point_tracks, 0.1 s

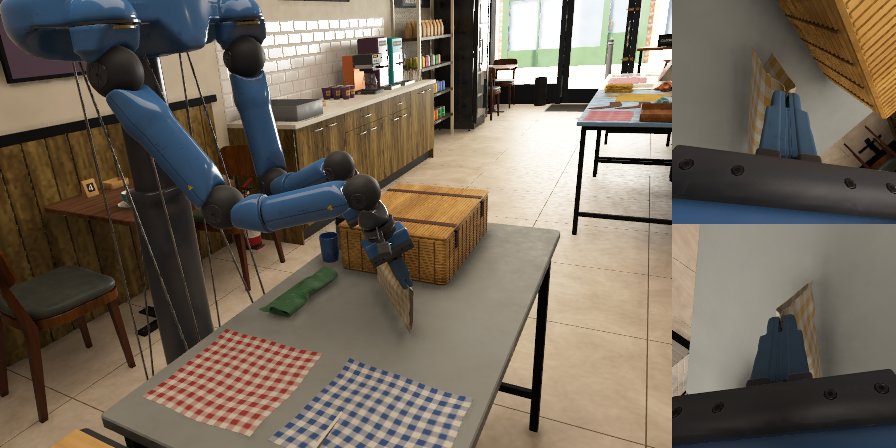R 148 122 1108, 43 82 37, -89 46 1, 2. L 106 42 1330, 45 82 37, 88 -48 0, 2. Base. Camera 1451, -7 -94 -34
0: (381.6, 234.3, 1.063)
1: (408.4, 277.3, 1.108)
2: (399.4, 282.0, 1.108)
10: (356.2, 200.5, 1.286)
11: (379.8, 237.1, 1.330)
12: (372.5, 241.1, 1.330)
base: (0.000, 0.000, 0.000)

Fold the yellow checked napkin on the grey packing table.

0: (381.5, 234.2, 1.063)
1: (408.0, 277.6, 1.107)
2: (399.7, 281.9, 1.107)
10: (356.2, 200.5, 1.286)
11: (379.5, 237.3, 1.331)
12: (372.7, 241.0, 1.331)
